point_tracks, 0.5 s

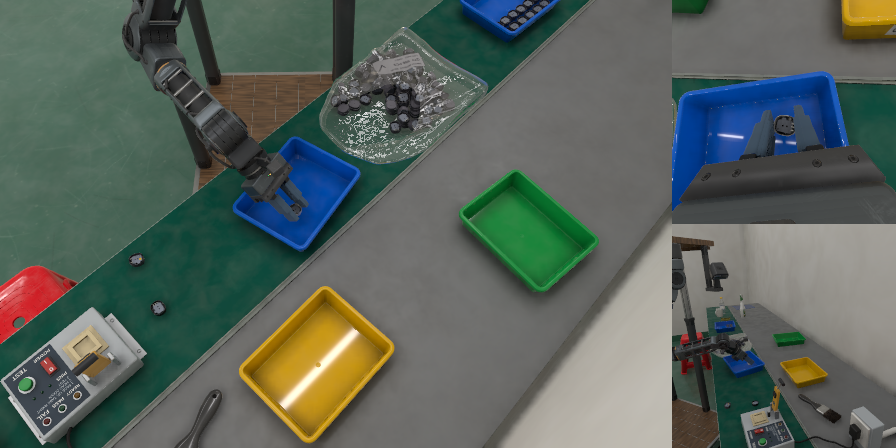R -85 -32 1158, 58 65 50, -50 76 -41, 29. Camera 1052, 0 -48 -88
0: (258.9, 169.0, 1.098)
1: (301.2, 199.7, 1.168)
2: (289.1, 216.8, 1.148)

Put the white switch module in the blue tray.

0: (259.8, 174.1, 1.115)
1: (298.1, 208.8, 1.179)
2: (292.9, 216.2, 1.170)
